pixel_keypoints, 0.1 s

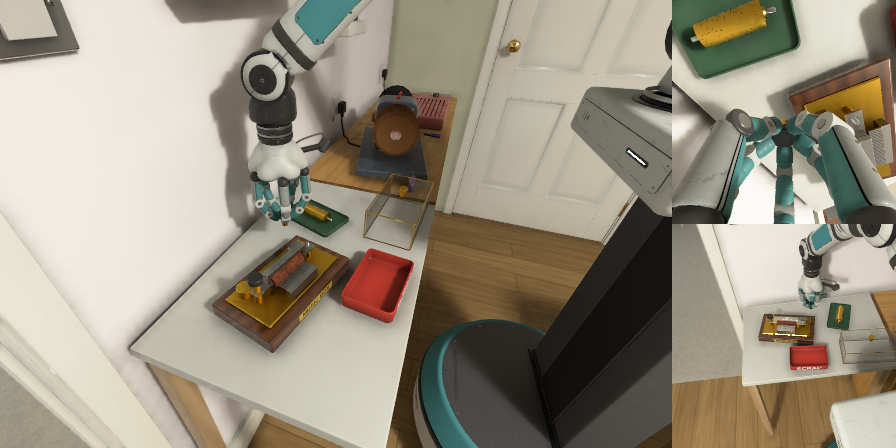R -105 -26 629, -1 81 59, -34 55 -76, 18, tips 0 -17 146, 17 -5 147, 10 14 146, -9 14 146, -16 -5 146. Camera 443, 2 -81 -59

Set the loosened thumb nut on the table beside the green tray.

R438398523448475509439483533t501510495i487505493m493492495r511486489l510504494
